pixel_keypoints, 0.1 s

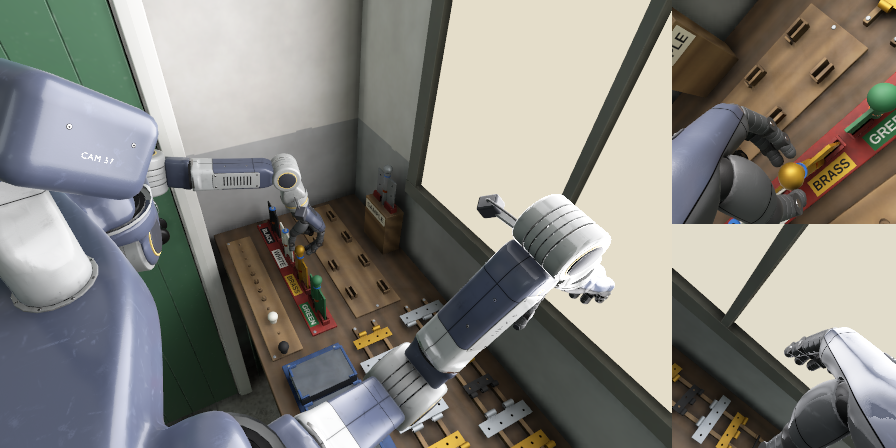R 314 120 607, 0 75 66, 83 -36 42, 96, tips 15 -12 123, 21 106 124, 4 106 125, -13 107 122, -28 104 102. L -93 63 1078, -39 77 51, -87 -12 -48, 31, tips 15 -24 124, 24 -70 126, 6 -69 125, -10 -41 64, -21 -39 58. Base. Camera 1749, 0 -75 -66

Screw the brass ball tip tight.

R738532500t500500500 L475473515456537490472531510t500500500i500499499m500500500r500500501l500500501 B500500500
